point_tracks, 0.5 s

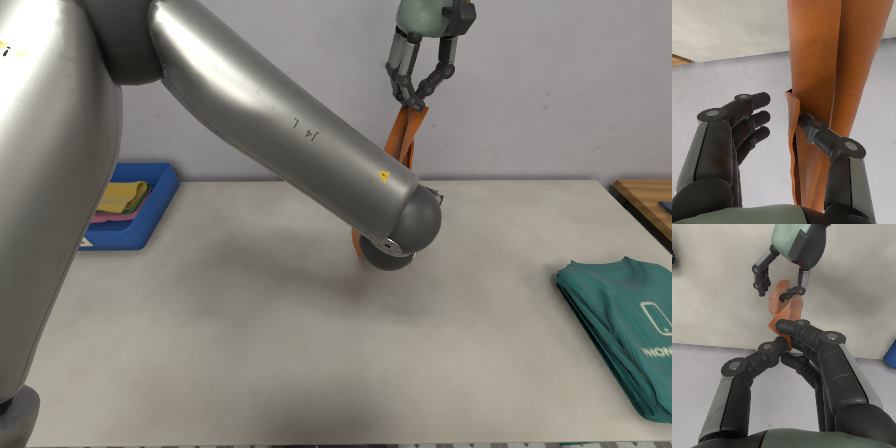R 126 -204 437, 0 67 74, -98 14 -13, 0, tips 0 -4 143, 23 0 143, 0 13 148, -23 2 144. L 151 -52 561, 36 -32 88, -92 -30 26, 31, tips 0 25 145, 23 -24 147, 0 -24 147, -23 -24 146. Base. Head 0 48. Camera 666, 0 -67 -75
0: (435.0, -1.0, 0.348)
1: (420.3, 94.7, 0.438)
2: (408.4, 95.7, 0.436)
3: (0.000, -0.004, 0.143)
4: (0.023, 0.000, 0.143)
5: (0.000, 0.013, 0.148)
6: (-0.023, 0.002, 0.144)
10: (400.3, 214.8, 0.456)
11: (396.7, 194.4, 0.568)
12: (421.5, 201.3, 0.554)
13: (0.000, 0.025, 0.145)
14: (0.023, -0.024, 0.147)
15: (0.000, -0.024, 0.147)
16: (-0.023, -0.024, 0.146)
base: (0.000, 0.000, 0.000)
head: (-0.002, 0.837)

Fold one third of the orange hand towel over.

0: (435.0, -1.2, 0.348)
1: (420.3, 94.6, 0.438)
2: (408.4, 95.6, 0.435)
3: (0.000, 0.004, 0.138)
5: (0.000, 0.000, 0.143)
10: (400.6, 213.8, 0.461)
11: (396.9, 193.8, 0.573)
12: (421.7, 200.8, 0.559)
13: (0.000, 0.026, 0.145)
14: (0.023, -0.024, 0.146)
